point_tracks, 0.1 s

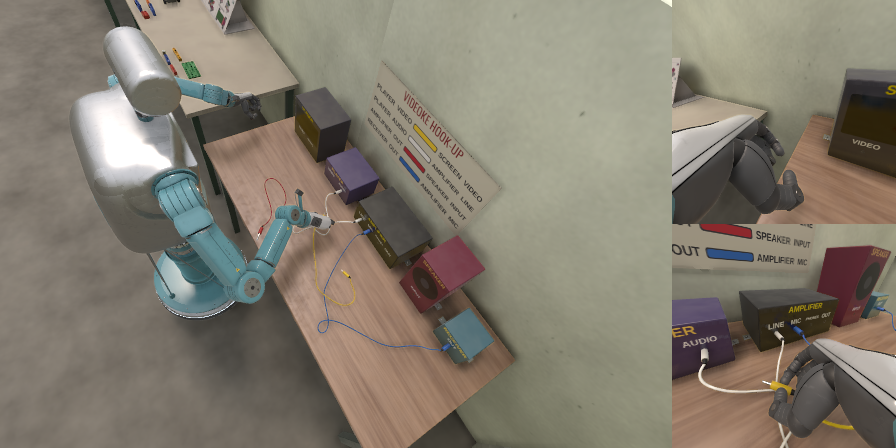R -50 -19 1332, 5 -7 100, 93 37 -2, 1, tips 18 35 106, 19 55 108, 7 45 62. L -341 -485 1481, 52 55 66, -24 83 -51, 15, tips 17 -26 107, 17 -68 108, 6 -43 74. Base. Camera 1196, 13 -49 -86
0: (319.4, 220.1, 1.212)
1: (319.9, 217.3, 1.332)
2: (324.7, 219.2, 1.332)
3: (0.018, 0.035, 0.106)
4: (0.019, 0.055, 0.108)
5: (0.007, 0.045, 0.062)
10: (238.5, 91.0, 1.402)
11: (256.3, 115.6, 1.472)
12: (259.1, 110.4, 1.490)
13: (0.017, -0.026, 0.107)
14: (0.017, -0.068, 0.108)
15: (0.006, -0.043, 0.074)
base: (0.000, 0.000, 0.000)

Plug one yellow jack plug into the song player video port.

0: (312.4, 206.0, 1.243)
1: (317.5, 205.4, 1.362)
2: (321.6, 207.9, 1.360)
3: (0.018, 0.041, 0.103)
4: (0.020, 0.048, 0.103)
5: (0.007, 0.045, 0.063)
10: (238.5, 91.0, 1.403)
11: (256.3, 115.6, 1.472)
12: (259.1, 110.4, 1.490)
15: (0.007, -0.044, 0.074)
